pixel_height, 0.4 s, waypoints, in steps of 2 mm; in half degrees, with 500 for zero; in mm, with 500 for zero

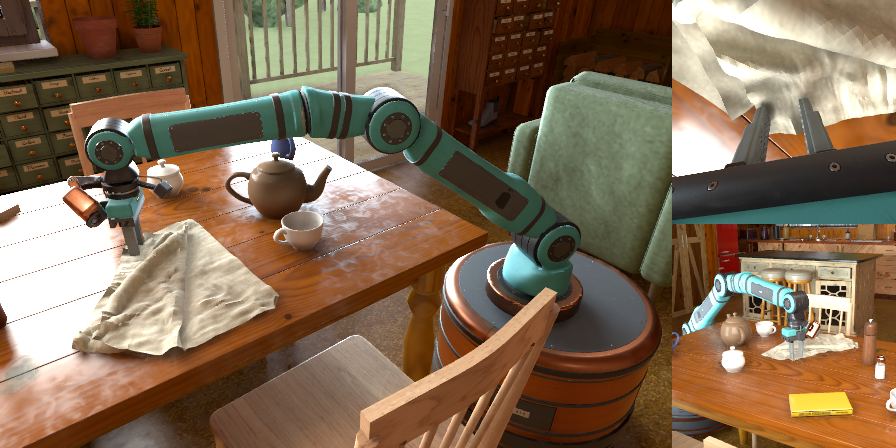R -421 558 893, 1 100 0, 15 0 -99, 32. Camera 1331, 0 49 87, 100 0 0

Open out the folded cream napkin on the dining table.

R135245384500500500490
